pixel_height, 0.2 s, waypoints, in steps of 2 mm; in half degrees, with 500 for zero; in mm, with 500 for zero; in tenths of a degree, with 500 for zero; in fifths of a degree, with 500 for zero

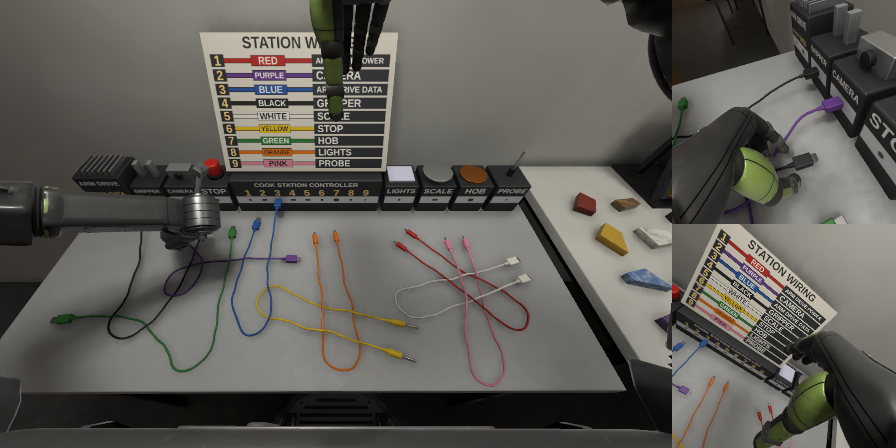R 1 144 328, 0 100 0, 0 0 100, 96, tips 15 -12 123, 21 106 124, 4 106 125, -13 107 122, -28 104 102. L -355 545 407, -1 90 43, 100 -2 6, 16, tips 15 -25 124, 15 -68 126, 7 -44 74, -10 -40 66, -21 -39 60. Base. Head 0 51. Camera 1409, 0 78 62, 100 0 0

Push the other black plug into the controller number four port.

R335083632 L196230430501501500500t500501500i499500500m500500500r500500499l500500500 B500500500
